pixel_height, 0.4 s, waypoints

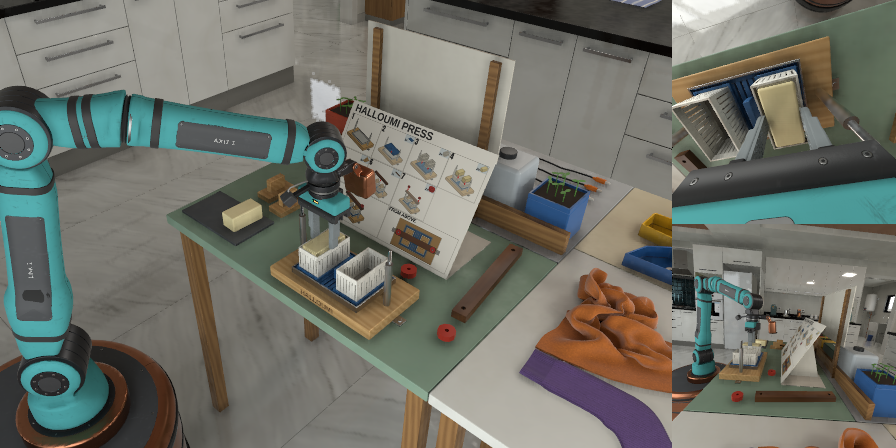R -26 802 1060, 0 100 0, -72 0 69, 46. Camera 913, 0 59 81, 100 0 0

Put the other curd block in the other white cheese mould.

R323233120500500500513
